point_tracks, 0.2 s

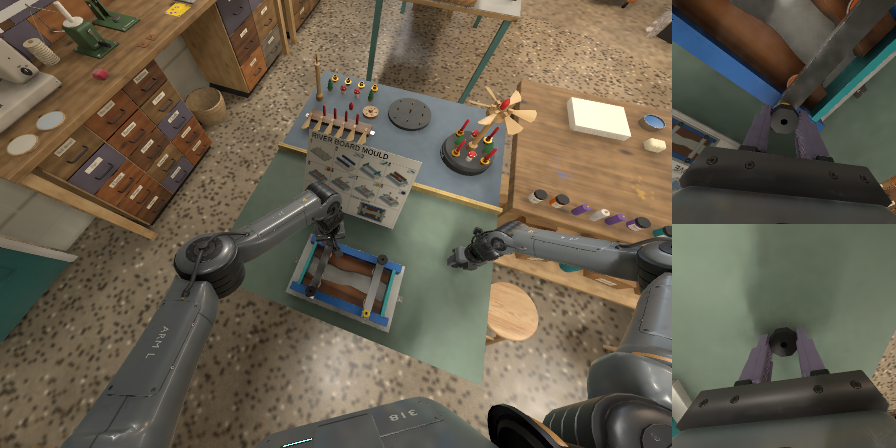R 468 151 876, 0 39 92, 99 16 -7, 34. L -20 61 825, 0 39 92, -99 12 -5, 34. Base. Head -12 67. Camera 1706, 0 -39 -92
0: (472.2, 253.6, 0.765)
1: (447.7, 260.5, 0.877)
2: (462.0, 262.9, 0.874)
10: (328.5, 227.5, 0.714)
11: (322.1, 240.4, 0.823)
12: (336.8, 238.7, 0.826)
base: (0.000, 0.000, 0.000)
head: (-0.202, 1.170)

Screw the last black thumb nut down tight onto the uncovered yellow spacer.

0: (473.2, 253.3, 0.750)
1: (452.8, 261.2, 0.861)
2: (458.1, 262.0, 0.860)
10: (328.5, 227.3, 0.713)
11: (326.9, 238.6, 0.825)
12: (332.0, 240.3, 0.822)
